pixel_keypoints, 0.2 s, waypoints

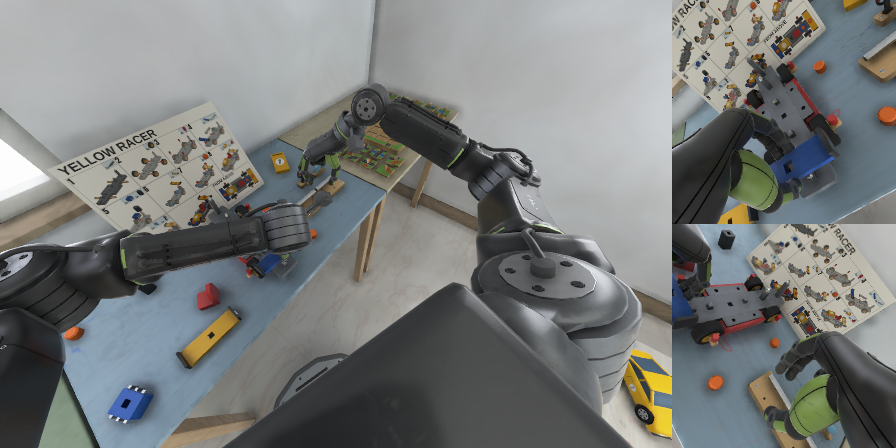R -40 -117 599, -1 61 79, -99 -12 8, 38, tips 15 20 124, 24 73 125, 6 74 125, -10 40 66, -21 39 60. L -142 68 540, 1 62 78, 77 50 -40, 27, tips 15 -25 124, 24 -67 125, 6 -68 125, -10 -43 56, -22 -42 51. Base. Camera 582, 0 -62 -78

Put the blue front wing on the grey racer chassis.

R482371500493435500474431499t500500500i500499500m500500500r500500499l500500500 L431500527449551528440540516t502486497i499507498m500506498r500500500l501500500 B500501499
